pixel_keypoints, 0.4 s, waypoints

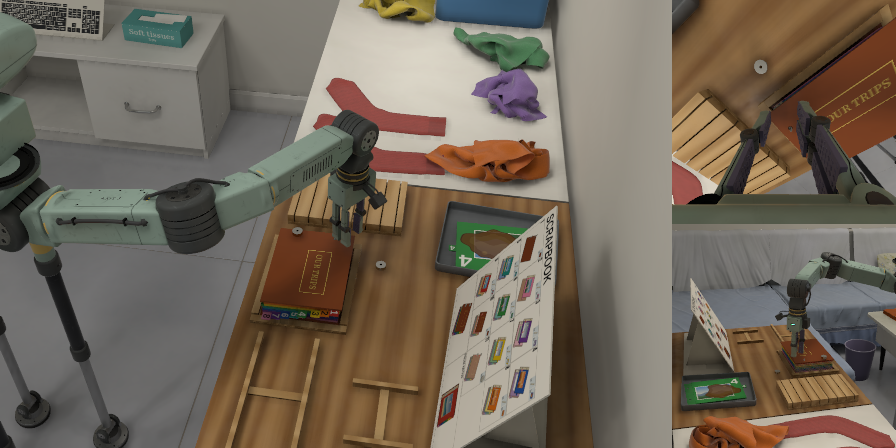R 28 12 1609, -2 73 68, -73 45 -51, 33. Base. Camera 1191, 1 -74 -68

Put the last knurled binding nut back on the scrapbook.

R547466506544518509543545502 B500500500
